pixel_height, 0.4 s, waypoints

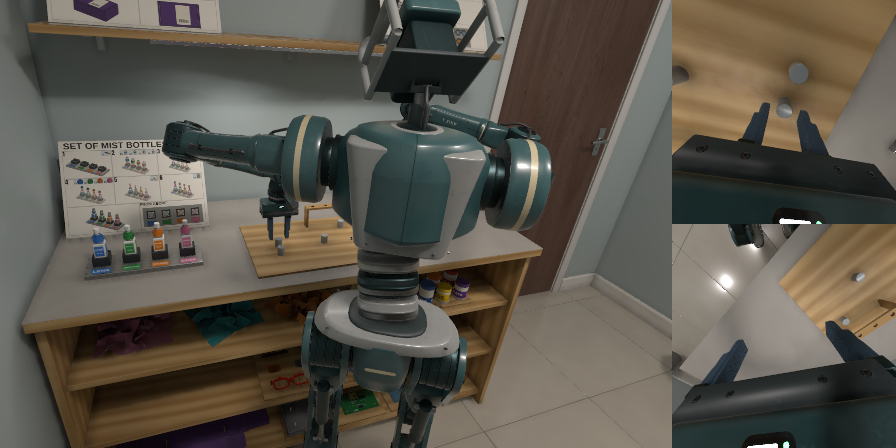R 229 407 1162, 0 100 0, -99 0 17, 110. L -134 615 1135, 0 100 0, -93 0 -37, 39. Base. Camera 663, 3 44 90, 100 -8 0

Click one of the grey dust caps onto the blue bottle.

R400177256 L277240027500500499494 B500500500
